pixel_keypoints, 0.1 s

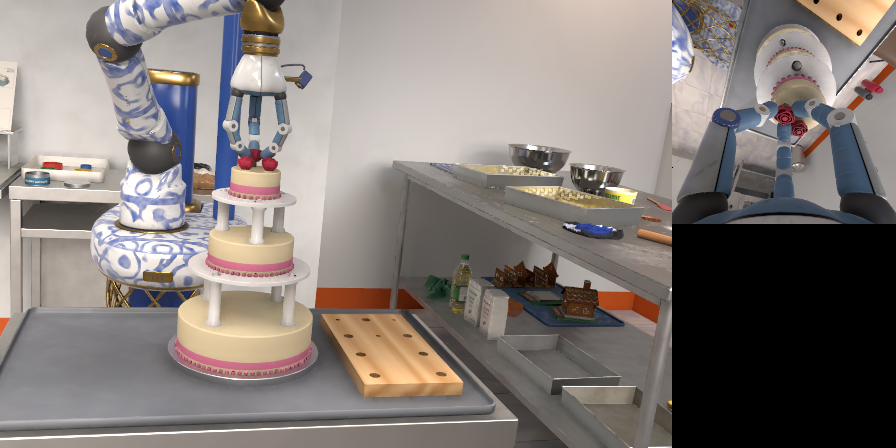R -129 -117 1128, -8 97 23, 18 24 -95, 19, tips 0 -16 146, 16 10 146, -15 9 146. Base. Camera 480, 9 -97 -21

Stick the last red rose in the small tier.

R423281502418393495419396507t500512494i485491492m515491492 B500500500
